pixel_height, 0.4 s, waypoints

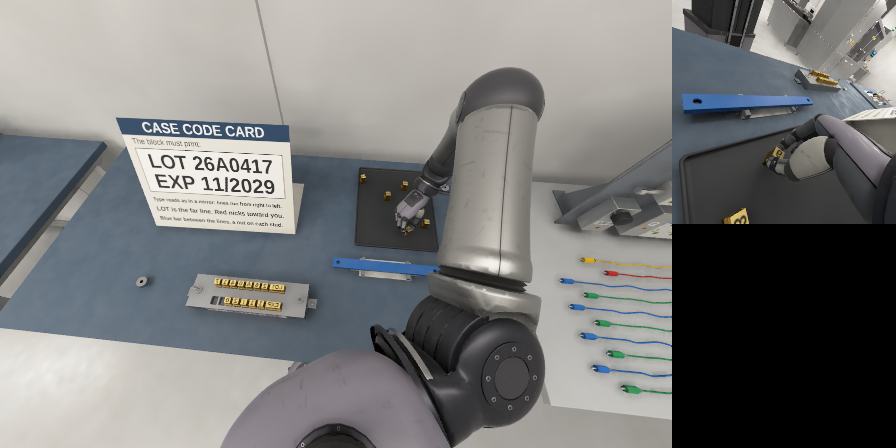R 201 598 333, 12 97 -23, -89 0 -46, 3, tips 12 27 104, 13 49 106, 6 36 60, -9 34 53. Base. Head -25 59. Camera 640, 0 86 51, 100 0 0

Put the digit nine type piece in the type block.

R389230080501507500497t500509498i501491498m500500496r500500497 B500500500
